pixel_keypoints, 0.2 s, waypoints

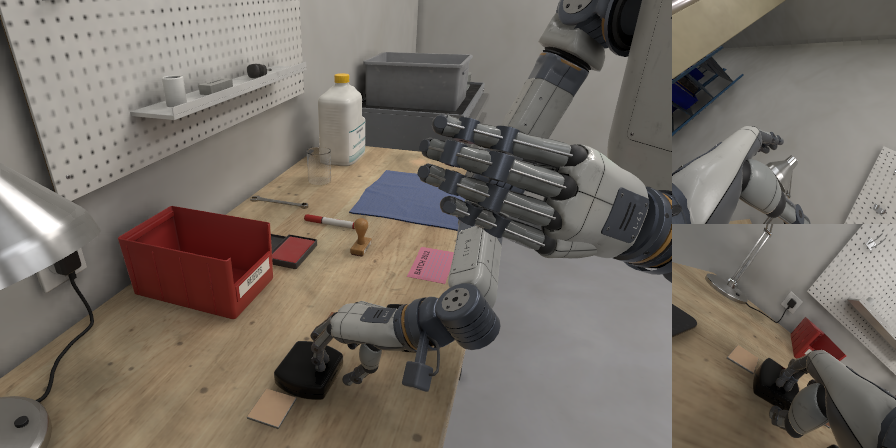R 0 208 687, -31 75 58, -83 -51 21, 28, tips 15 25 124, 24 67 125, 7 70 126, -10 41 66, -22 39 60. L 99 -58 369, -85 -34 40, 43 1 90, 96, tips 15 12 123, 21 -106 124, 4 -106 125, -13 -107 122, -28 -104 102. Camera 528, -2 -89 -45

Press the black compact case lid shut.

R568557474554668476507616482t500483500i500518500m500516499l500500500 L793459500637402500607368500
